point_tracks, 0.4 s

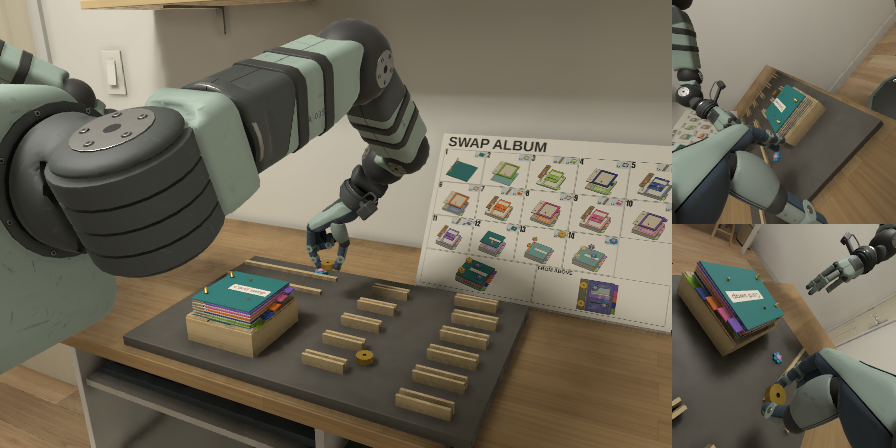R -14 66 958, 4 94 33, -93 -9 35, 10, tips 13 23 104, 13 55 105, 6 37 54, -8 34 49. L -303 19 979, 4 94 33, -88 -12 46, 81, tips 13 11 103, 20 -89 104, 5 -89 105, -8 -34 55. Base. Camera 470, -3 -94 -33
0: (323.9, 193.6, 0.919)
1: (335.2, 262.9, 0.953)
2: (318.7, 260.9, 0.963)
3: (0.013, 0.023, 0.104)
4: (0.013, 0.055, 0.105)
5: (0.006, 0.037, 0.054)
6: (-0.008, 0.034, 0.049)
10: (149.2, 165.8, 0.940)
11: (138.4, 230.1, 1.002)
12: (181.7, 237.6, 0.956)
13: (0.013, 0.011, 0.103)
14: (0.020, -0.089, 0.104)
15: (0.005, -0.089, 0.105)
16: (-0.008, -0.034, 0.055)
base: (0.000, 0.000, 0.000)

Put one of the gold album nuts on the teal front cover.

0: (266.2, 172.0, 0.885)
1: (276.2, 245.1, 0.918)
2: (266.6, 243.0, 0.929)
3: (0.014, 0.034, 0.101)
4: (0.015, 0.044, 0.102)
5: (0.006, 0.038, 0.052)
6: (-0.008, 0.035, 0.048)
10: (148.7, 165.8, 0.940)
11: (138.1, 230.1, 1.002)
12: (181.3, 237.6, 0.956)
15: (0.005, -0.090, 0.105)
16: (-0.008, -0.033, 0.055)
